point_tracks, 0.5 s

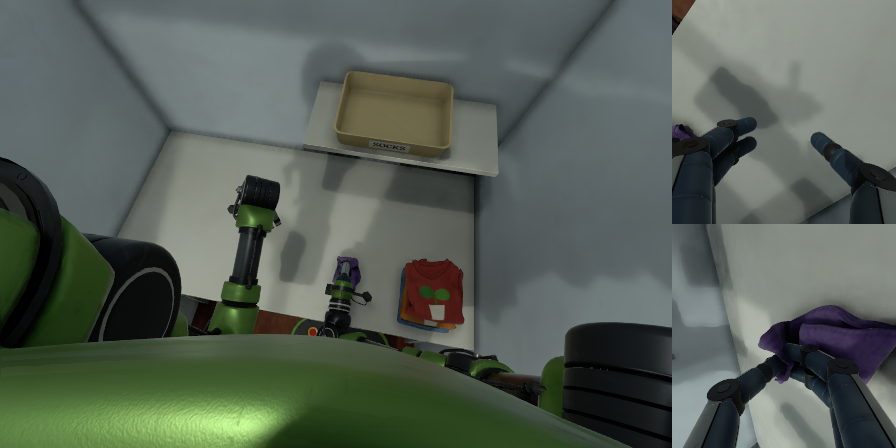R 32 135 935, 13 -47 88, -10 87 48, 0, tips 0 -6 145, 12 7 146, -12 9 145. L -204 -32 880, 0 40 92, -52 -79 34, 56, tips 0 37 146, 12 -36 147, -12 -36 147. Base. Camera 967, 0 -40 -92
0: (340.9, 291.3, 0.830)
1: (345.6, 263.4, 0.930)
2: (344.9, 268.5, 0.940)
3: (0.000, -0.006, 0.145)
4: (0.012, 0.007, 0.146)
5: (-0.012, 0.009, 0.145)
10: (256.5, 192.4, 0.769)
11: (260.7, 202.4, 0.893)
12: (272.1, 222.3, 0.867)
13: (0.000, 0.037, 0.146)
14: (0.012, -0.036, 0.147)
15: (-0.012, -0.036, 0.147)
base: (0.000, 0.000, 0.000)

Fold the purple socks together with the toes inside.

0: (340.4, 295.3, 0.828)
1: (345.2, 266.9, 0.929)
2: (344.5, 271.9, 0.938)
3: (0.000, 0.022, 0.127)
4: (0.012, -0.016, 0.134)
5: (-0.012, -0.012, 0.135)
10: (256.6, 192.3, 0.770)
11: (260.7, 202.4, 0.893)
12: (272.0, 222.2, 0.867)
13: (0.000, 0.038, 0.146)
